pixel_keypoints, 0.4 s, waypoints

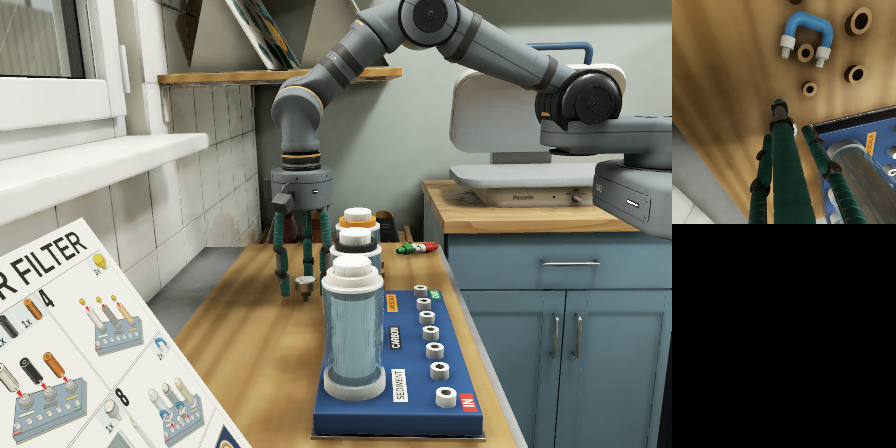R -51 102 939, 2 97 24, 90 -13 43, 60. Base. Camera 1207, -3 -97 -24

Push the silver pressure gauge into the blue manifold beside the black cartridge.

R467485500458591508481584492 B500500500
